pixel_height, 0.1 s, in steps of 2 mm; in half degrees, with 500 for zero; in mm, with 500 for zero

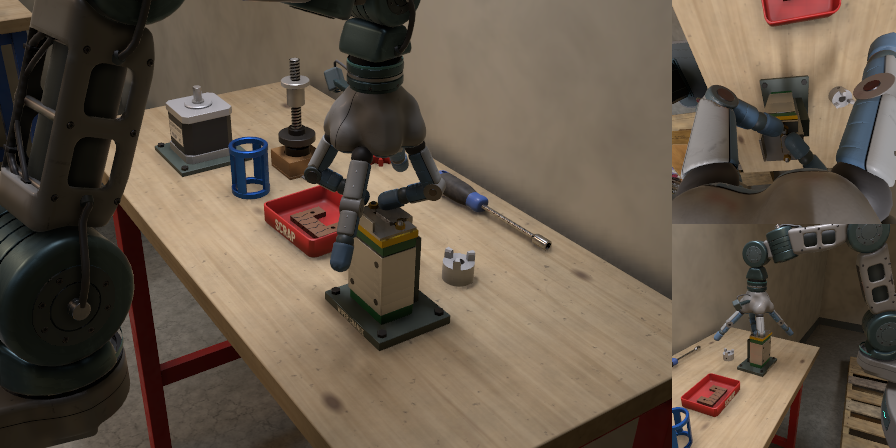R 40 457 820, 0 100 0, 95 0 -32, 10, tips 0 -14 127, 121 0 141, 0 15 127, -120 0 142. Camera 1396, 0 50 87, 100 1 0

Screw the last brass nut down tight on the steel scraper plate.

R372215469500445500491t500505500i503500497m500495500r496500497
